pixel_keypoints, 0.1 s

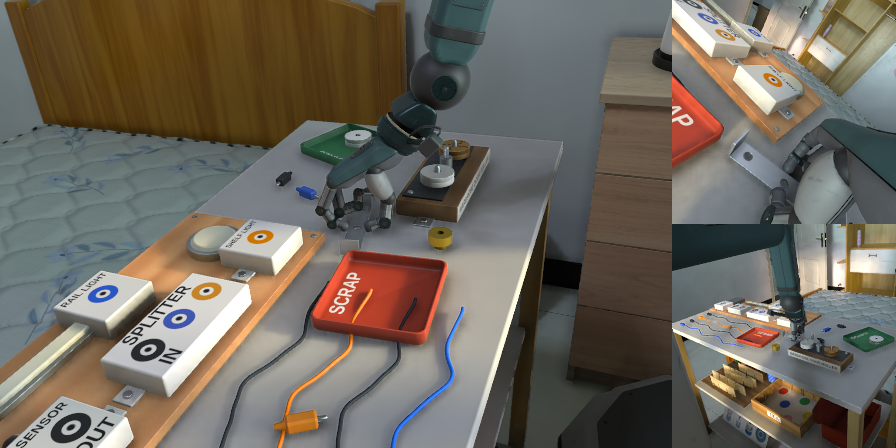R 29 12 880, 5 93 37, -98 -2 18, 11, tips 17 28 107, 17 65 109, 6 44 63. Camera 447, -8 -86 -50

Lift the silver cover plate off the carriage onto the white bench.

R516388500534511499506511501t499492500i499508499m500499503
